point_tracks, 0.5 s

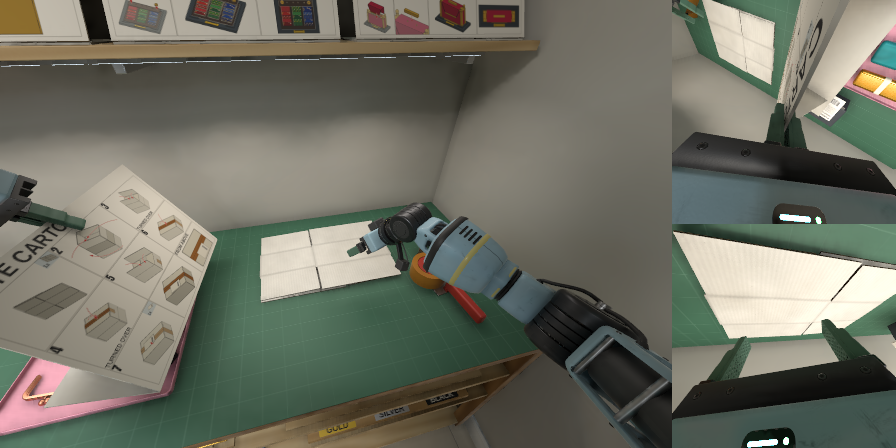R 87 61 727, -37 31 87, -80 36 -47, 100. L -482 1 454, 40 35 85, -86 46 22, 3. Base. Camera 624, 0 -78 -62
0: (387.5, 232.5, 0.622)
1: (379.3, 236.0, 0.755)
2: (348.9, 252.4, 0.698)
10: (-37.1, 194.9, 0.352)
11: (68.8, 226.6, 0.456)
12: (76.5, 220.9, 0.451)
base: (0.000, 0.000, 0.000)

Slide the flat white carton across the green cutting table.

0: (380.9, 233.4, 0.625)
1: (372.4, 234.0, 0.759)
2: (342.0, 250.8, 0.702)
10: (-38.3, 194.6, 0.351)
11: (68.8, 225.9, 0.455)
12: (75.5, 220.8, 0.451)
